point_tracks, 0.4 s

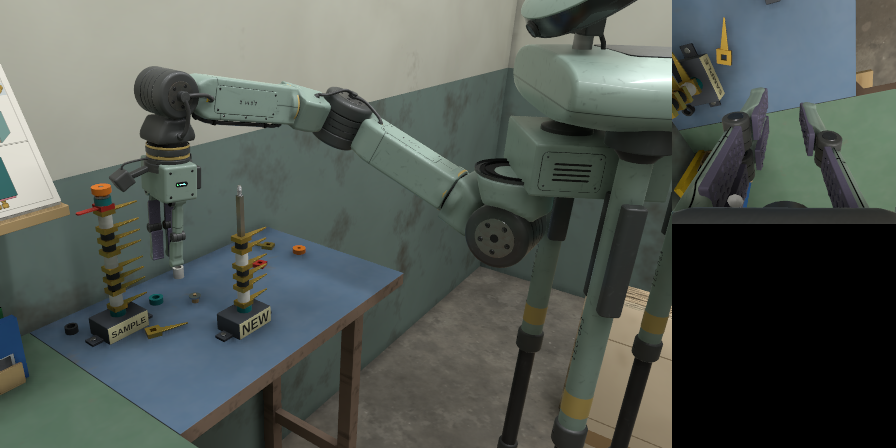R -261 42 900, -8 93 35, 65 31 -69, 27. Base. Camera 608, 3 -92 -39
0: (167.6, 176.3, 0.858)
1: (162.6, 244.5, 0.916)
2: (176.2, 254.8, 0.883)
base: (0.000, 0.000, 0.000)

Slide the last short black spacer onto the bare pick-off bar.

0: (146.7, 208.8, 0.836)
1: (135.3, 273.2, 0.896)
2: (131.9, 287.9, 0.854)
